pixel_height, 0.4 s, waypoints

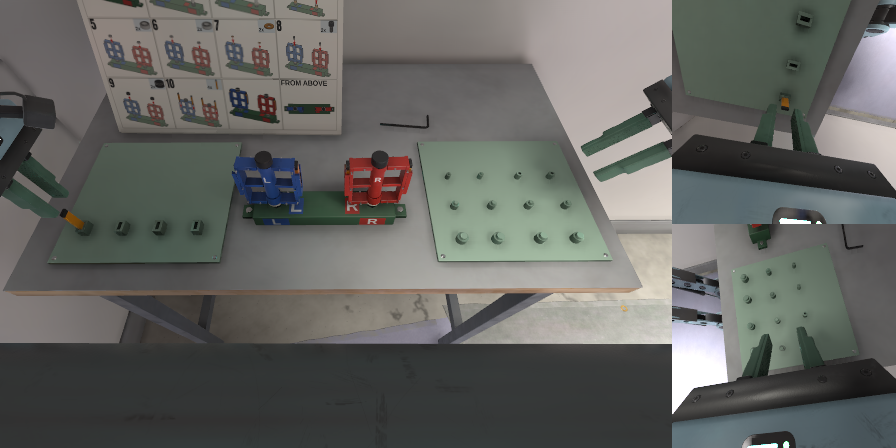R 370 347 303, -62 79 0, -1 0 100, 36. L -386 361 245, -1 100 0, 0 0 -100, 22. Base. Head 0 60. Camera 442, 0 87 50, 100 0 0

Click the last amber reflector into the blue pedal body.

R599159095 L063210056499500500500 E500500
